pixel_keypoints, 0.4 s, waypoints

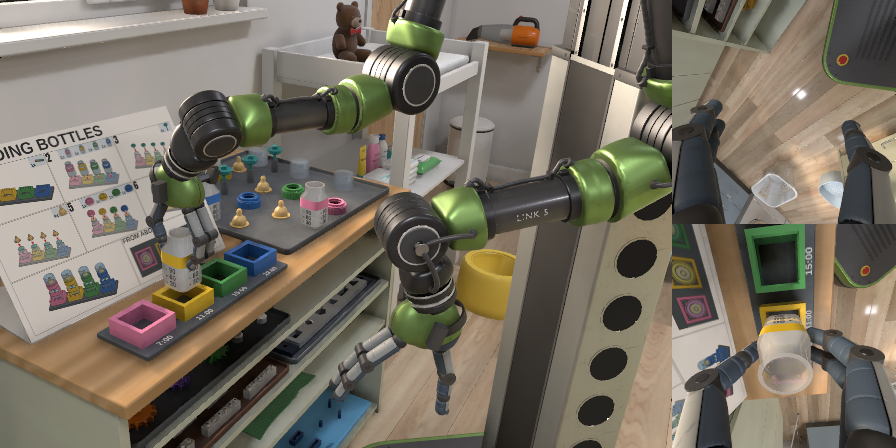R -248 47 1039, -5 91 41, 86 25 -45, 44, tips 0 -31 145, 12 31 146, -12 31 146. L 74 221 841, -34 87 34, 92 25 29, 126, tips 0 75 145, 12 -74 147, -12 -74 147. Base. Camera 592, 5 -91 -41

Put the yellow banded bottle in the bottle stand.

R343472516335567512358580518t500516496i500486497m500486497 L592639500604767500504738500
